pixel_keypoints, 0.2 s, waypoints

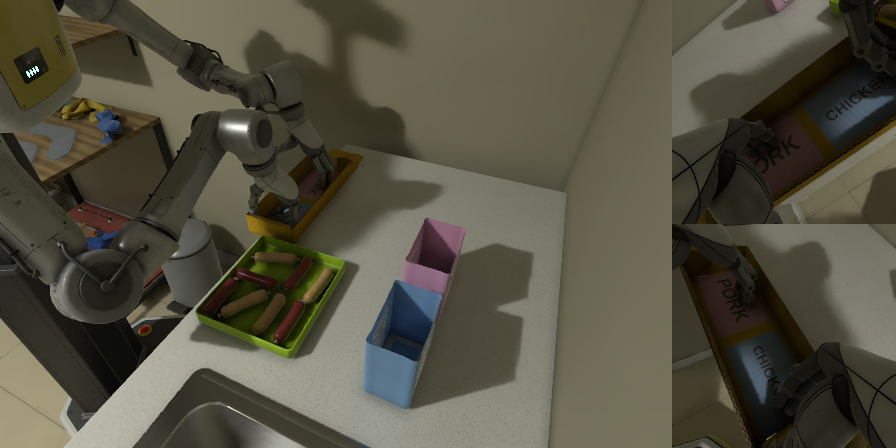R -154 -26 900, -45 61 66, 89 24 39, 32, tips 14 22 134, 25 70 135, 7 71 135, -11 75 131. L -103 -139 1059, -31 62 72, -85 -52 8, 104, tips 7 27 125, 25 -130 123, 7 -129 124, -11 -130 120. Base. Camera 607, -1 -77 -64

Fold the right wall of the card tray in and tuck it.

R449422498420475498440479500t500505500i500505501m500504501r500500500 L475375508441405504479444511t500502499i500501501m498485498r500501500 B500500500
